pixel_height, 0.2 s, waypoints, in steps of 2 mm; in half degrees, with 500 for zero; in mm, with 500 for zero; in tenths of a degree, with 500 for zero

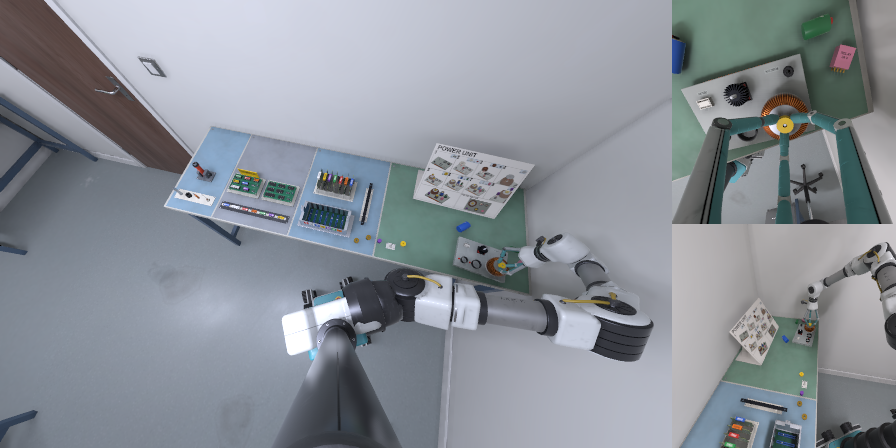R 730 996 189, -1 100 -1, 40 0 -92, 20, tips 0 -15 199, 15 9 199, -15 9 199. Base. Camera 1927, -1 93 36, 100 1 0

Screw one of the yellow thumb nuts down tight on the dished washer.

R502264465500565499485t500511496i484491494m516490494 B500500500
